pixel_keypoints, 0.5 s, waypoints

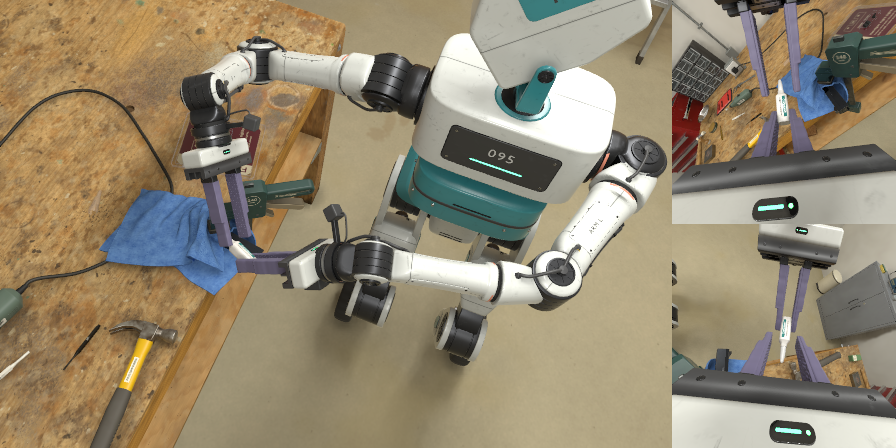R -184 20 1224, 18 96 22, -51 29 -81, 44. L -159 70 1225, -84 3 54, 51 -29 81, 20. Camera 1260, 12 -53 -84

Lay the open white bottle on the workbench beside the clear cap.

R387435504411522503390539503 L466556500416554494408559507
